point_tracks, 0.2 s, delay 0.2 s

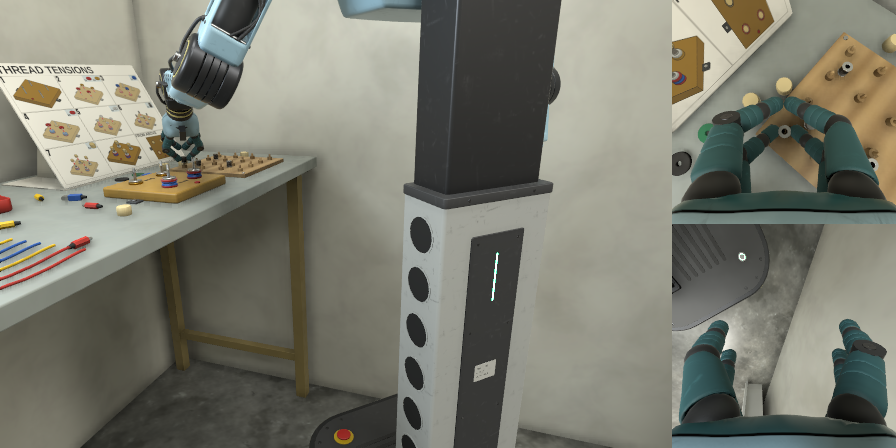R 362 191 1155, -7 86 50, 0 -50 87, 112, tips 19 -66 131, 19 66 131, -19 66 131, -19 -66 131. L -394 -187 1168, -23 54 81, 93 -12 34, 0, tips 19 8 129, 19 -8 129, -19 -12 131, -19 14 131. Base. Camera 1076, -1 -95 -31
0: (488.9, 259.1, 1.095)
1: (484.8, 315.5, 1.098)
2: (471.0, 282.1, 1.212)
3: (0.019, -0.066, 0.131)
4: (0.019, 0.066, 0.131)
5: (-0.019, 0.066, 0.131)
6: (-0.019, -0.066, 0.131)
10: (179.2, 116.1, 1.071)
11: (185.7, 150.1, 1.171)
12: (177.5, 150.6, 1.165)
13: (0.019, 0.008, 0.129)
14: (0.019, -0.008, 0.129)
15: (-0.019, -0.012, 0.131)
16: (-0.019, 0.014, 0.131)
base: (0.000, 0.000, 0.000)

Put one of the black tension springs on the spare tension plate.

0: (488.9, 259.0, 1.095)
1: (484.8, 315.5, 1.098)
2: (471.0, 282.1, 1.212)
10: (174.8, 95.6, 1.021)
11: (183.6, 132.8, 1.123)
12: (171.4, 133.5, 1.113)
13: (0.019, 0.012, 0.131)
14: (0.019, -0.012, 0.131)
15: (-0.019, -0.013, 0.132)
16: (-0.019, 0.012, 0.132)
